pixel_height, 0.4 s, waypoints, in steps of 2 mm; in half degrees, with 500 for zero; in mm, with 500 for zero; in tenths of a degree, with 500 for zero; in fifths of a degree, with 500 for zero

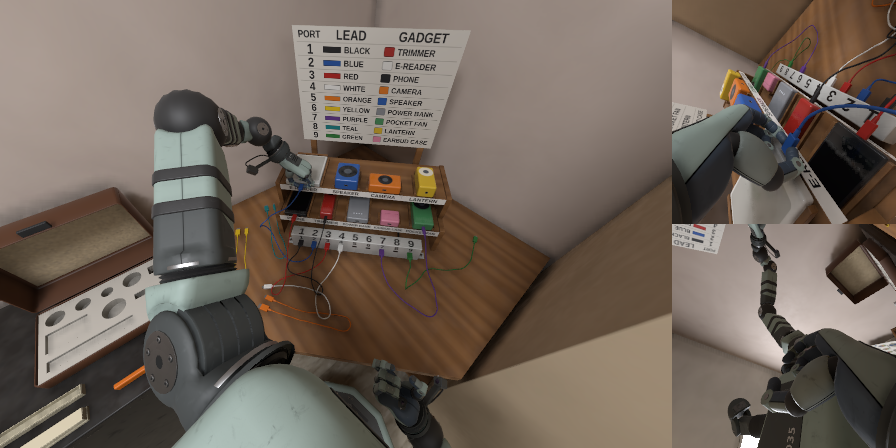R 110 452 64, 7 -99 10, -88 -1 48, 14, tips 15 21 91, 14 58 92, 6 36 62, -9 34 55. L -104 476 559, 3 99 16, -97 -1 23, 3, tips 17 -28 91, 16 -49 92, 6 -37 53, -8 -36 47. Base. Head 40 49. Camera 1463, 0 76 65, 100 0 0

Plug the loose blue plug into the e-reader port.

R402372506500500500501t501499500i500499500m500500500r500500499 L302185493500500500497t499478485i505521483m500500500r500500500 B500500500 E500500
